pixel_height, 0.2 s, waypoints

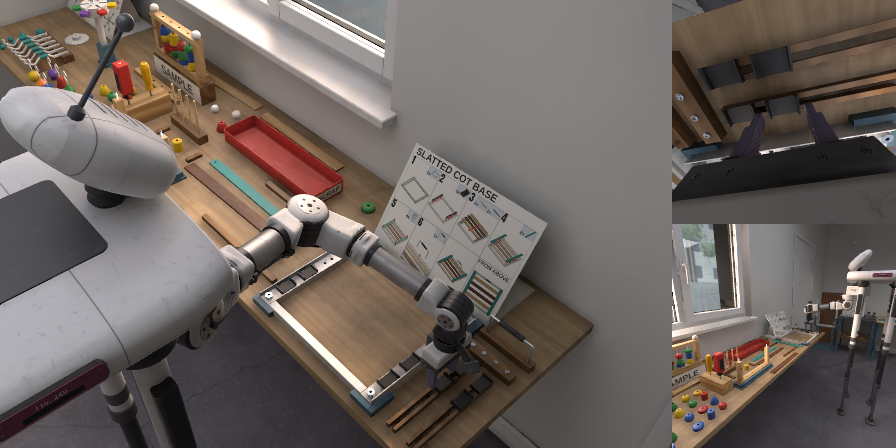R 242 1264 865, 0 100 0, -75 0 -66, 56. Base. Camera 1310, 0 68 73, 100 0 0

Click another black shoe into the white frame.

R441378032500502499500 B500500500
